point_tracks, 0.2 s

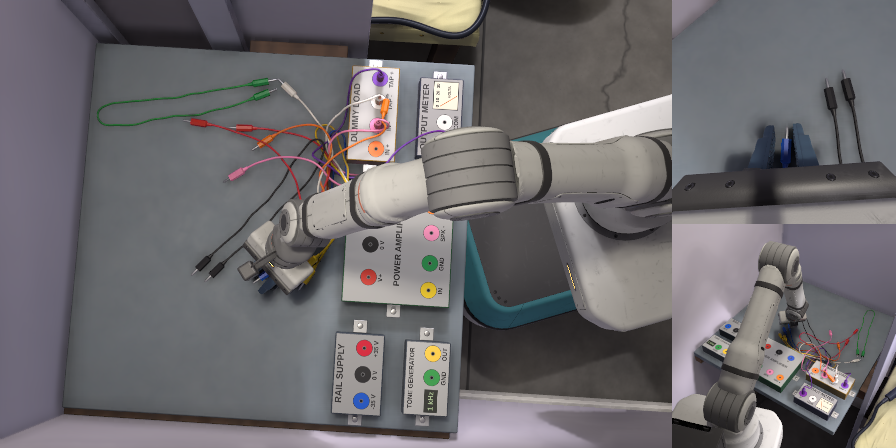R -133 97 1406, -40 44 81, -67 -74 7, 21. Base. Camera 1427, -1 -10 -100
0: (282.4, 250.6, 1.309)
1: (266.2, 288.1, 1.404)
2: (250.4, 270.2, 1.407)
base: (0.000, 0.000, 0.000)

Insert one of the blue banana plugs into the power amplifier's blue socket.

0: (294.1, 243.5, 1.317)
1: (270.4, 284.1, 1.404)
2: (255.3, 265.6, 1.407)
